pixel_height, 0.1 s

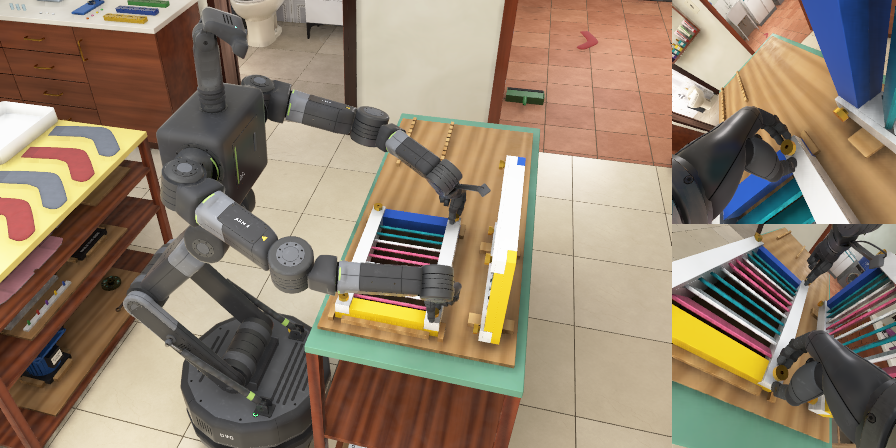R 202 1090 1017, 0 100 1, 32 -1 95, 28, tips 14 25 124, 23 69 125, 7 68 125, -10 40 66, -21 39 60. L 306 1089 1381, 0 100 0, -41 0 -91, 28, tips 15 -25 124, 23 -69 125, 6 -68 125, -10 -40 66, -22 -39 59. Base. Camera 1171, -2 63 78, 100 3 0

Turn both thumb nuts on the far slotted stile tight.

R433310081500500500500t500500500i500499500m500500500r500500500l500500500 L454215082500500500501t500500500i500500500m500500500r500500500l500501499 B500500500
